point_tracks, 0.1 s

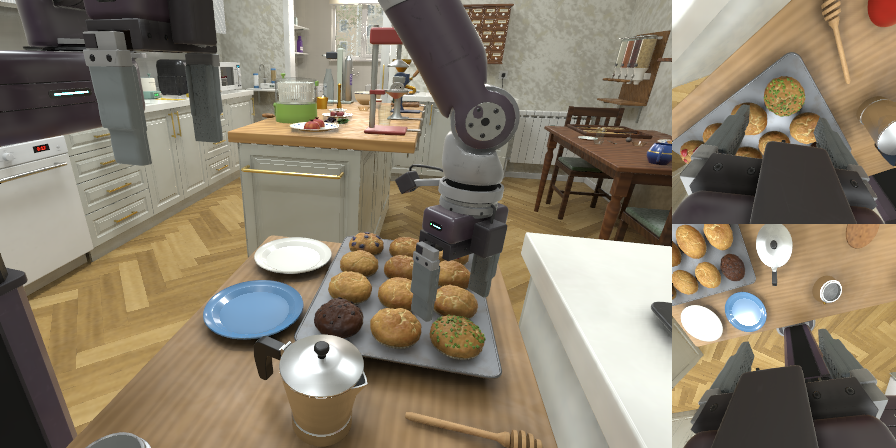R -149 -79 349, -1 92 39, -29 37 -88, 94. L 150 93 488, -2 92 39, -85 19 -49, 94. Camera 370, 1 -92 -39
0: (150.8, -13.7, 0.303)
1: (209.7, 128.1, 0.400)
2: (125.9, 149.6, 0.299)
10: (465.7, 207.8, 0.441)
11: (418.3, 307.7, 0.460)
12: (480.6, 282.9, 0.516)

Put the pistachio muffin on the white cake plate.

0: (150.9, -13.7, 0.302)
1: (210.0, 128.2, 0.400)
2: (126.2, 149.7, 0.299)
10: (468.2, 208.7, 0.438)
11: (420.6, 309.2, 0.458)
12: (482.9, 284.0, 0.513)
